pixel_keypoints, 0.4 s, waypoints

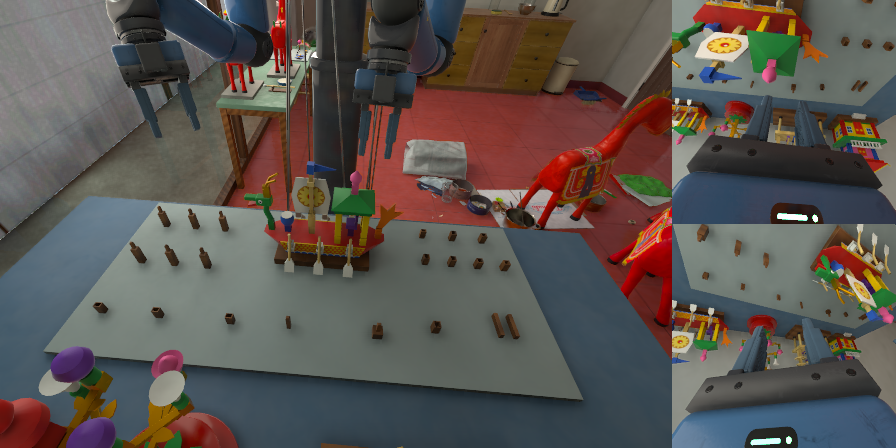R -272 -166 511, 22 93 30, 86 -33 39, 50. L 69 -131 530, -10 93 36, 98 15 -10, 34. Base. Camera 560, 4 -72 -69

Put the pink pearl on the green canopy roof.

R312238500 L620262454613386428573368464 B500500500
